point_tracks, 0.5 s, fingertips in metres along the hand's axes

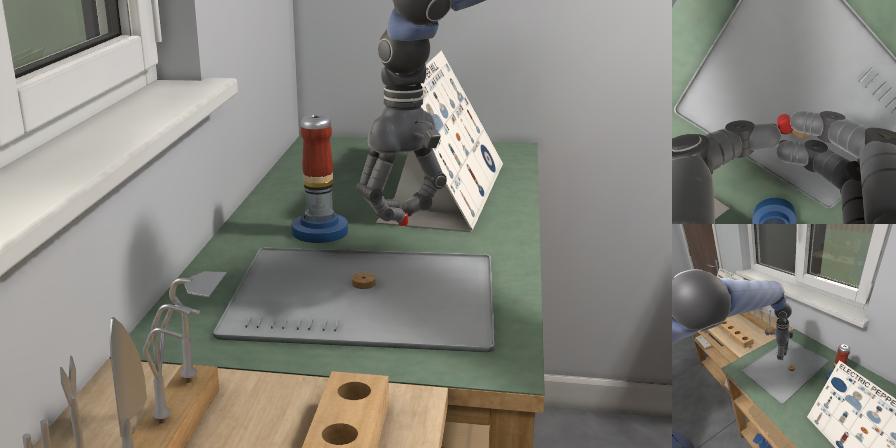R 104 -15 1394, 1 94 35, -89 17 -43, 2, tips 0 -15 159, 15 15 162, -15 4 157. Base. Camera 647, -3 -93 -37
0: (401.6, 140.7, 1.352)
1: (406.3, 212.5, 1.398)
2: (394.5, 214.7, 1.389)
3 thumb: (0.000, -0.015, 0.159)
4 index: (0.015, 0.015, 0.162)
5 middle: (-0.015, 0.004, 0.157)
base: (0.000, 0.000, 0.000)

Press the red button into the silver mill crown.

0: (366.3, 93.5, 1.425)
1: (370.7, 163.4, 1.471)
2: (360.3, 165.0, 1.462)
3 thumb: (0.000, -0.008, 0.155)
4 index: (0.015, 0.004, 0.156)
